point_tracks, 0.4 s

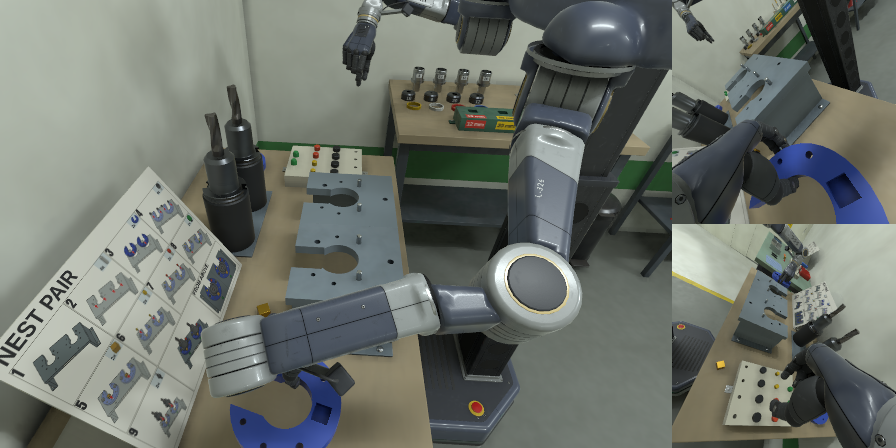R 75 -419 1078, -3 77 64, -38 58 -72, 20, tips 15 22 125, 15 72 126, 7 43 74, -10 40 66, -21 39 60. L -55 225 594, -3 76 65, -31 61 -73, 36, tips 15 -21 124, 24 -72 125, 5 -72 124, -10 -41 57, -22 -41 52. Base. Camera 656, 3 -77 -64
0: (364.3, 31.7, 1.001)
1: (363.2, 75.4, 1.092)
2: (358.6, 79.5, 1.063)
3: (0.015, 0.022, 0.125)
4: (0.015, 0.072, 0.126)
5: (0.007, 0.043, 0.074)
6: (-0.010, 0.040, 0.066)
7: (-0.021, 0.039, 0.060)
10: (297.3, 319.8, 0.517)
11: (293.2, 381.1, 0.574)
12: (306.4, 349.9, 0.615)
13: (0.015, -0.021, 0.124)
14: (0.024, -0.072, 0.125)
15: (0.005, -0.072, 0.124)
16: (-0.010, -0.041, 0.057)
17: (-0.022, -0.041, 0.052)
base: (0.000, 0.000, 0.000)

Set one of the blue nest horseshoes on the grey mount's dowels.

0: (364.2, 31.8, 1.002)
1: (363.1, 75.4, 1.092)
2: (358.5, 79.6, 1.064)
4: (0.015, 0.071, 0.126)
6: (-0.010, 0.040, 0.065)
10: (308.3, 252.9, 0.513)
11: (305.8, 318.2, 0.574)
12: (312.9, 297.7, 0.605)
13: (0.018, -0.059, 0.109)
14: (0.021, -0.052, 0.119)
15: (0.005, -0.054, 0.118)
16: (-0.010, -0.044, 0.056)
17: (-0.022, -0.042, 0.051)
